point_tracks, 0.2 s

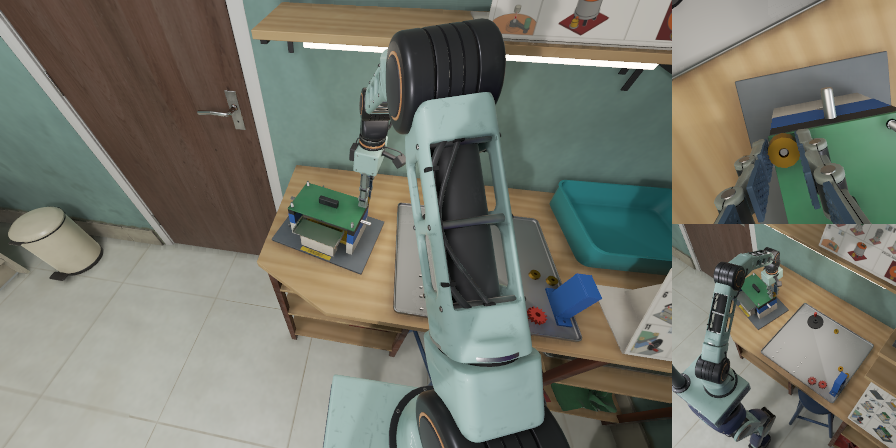R 85 -78 821, -1 64 77, -35 72 -60, 25. Base. Camera 737, 0 -64 -77
0: (368.3, 163.0, 0.729)
1: (366.3, 191.1, 0.835)
2: (362.0, 201.3, 0.808)
base: (0.000, 0.000, 0.000)

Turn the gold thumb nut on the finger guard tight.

0: (368.3, 163.7, 0.731)
1: (368.7, 193.9, 0.830)
2: (360.2, 199.9, 0.814)
